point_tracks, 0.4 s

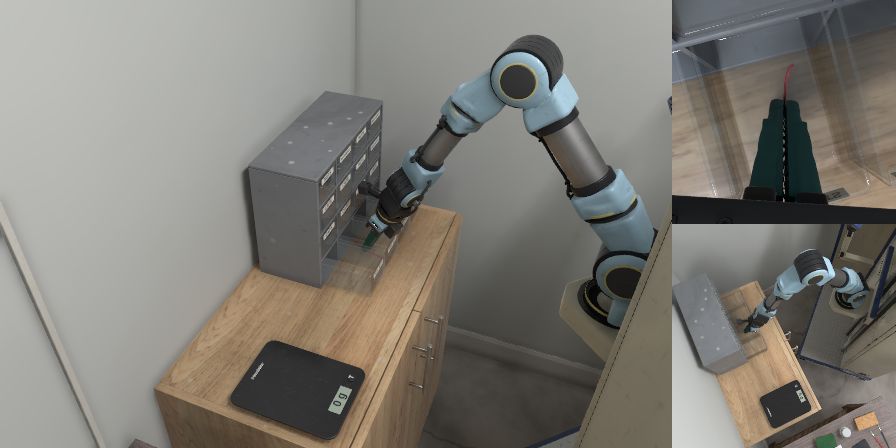R 77 53 1443, -30 54 78, 69 -44 57, 1. Camera 941, -1 -80 -60
0: (384.5, 217.8, 1.349)
1: (363.6, 246.9, 1.437)
2: (369.3, 242.9, 1.449)

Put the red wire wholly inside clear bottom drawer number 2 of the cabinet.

0: (384.5, 219.9, 1.353)
1: (363.7, 248.6, 1.441)
2: (369.2, 244.8, 1.453)
